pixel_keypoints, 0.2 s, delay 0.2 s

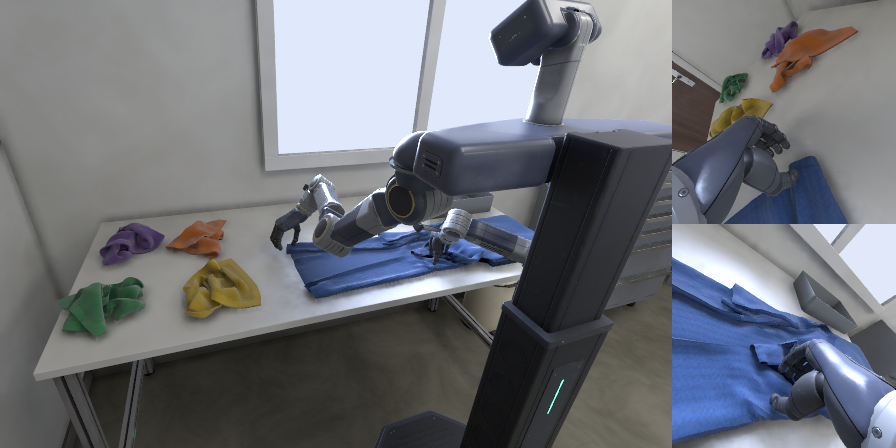R 333 112 1252, -3 84 54, 10 -54 84, 34, tips 15 22 124, 21 71 125, 4 71 125, -13 72 121, -28 74 109. L -173 67 1284, -6 89 45, 96 -6 27, 32, tips 15 -23 124, 21 -70 125, 4 -71 125, -12 -71 121, -27 -73 109. Base. Camera 1491, 4 -89 -46

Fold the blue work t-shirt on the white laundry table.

R603508504597560500595542507t500500500i500501500m500500500r500500500l500500500 L450485504457530504442532504t500501500i500500500m500500500r500500500l499500500 B500500500
